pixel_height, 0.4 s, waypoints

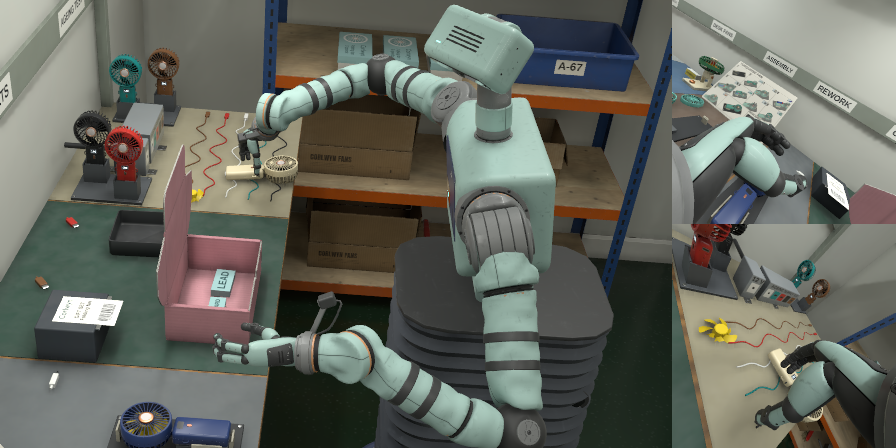R -127 1053 1915, 0 100 0, -45 0 89, 62, tips 13 2 105, 18 76 105, 4 77 105. L -96 935 1138, -67 21 71, 73 0 68, 40, tips 13 -13 104, 18 -66 105, 3 -65 105. Base. Camera 1162, 4 53 85, 100 -7 0

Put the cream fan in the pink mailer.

R257143099501542500501t500500500i500500500m500500500 L232333226500500500501t500500500i500500500m500500500 B500500500
